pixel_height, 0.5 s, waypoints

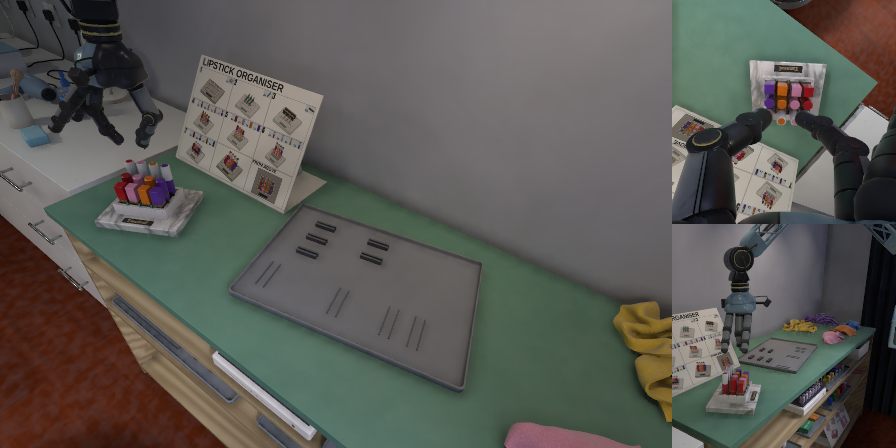R -394 365 667, -3 100 -6, -99 -2 11, 27, tips 0 -27 176, 30 125 157, 0 24 178, -30 124 157. Camera 581, 5 65 76, 100 -8 0

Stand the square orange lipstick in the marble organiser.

done
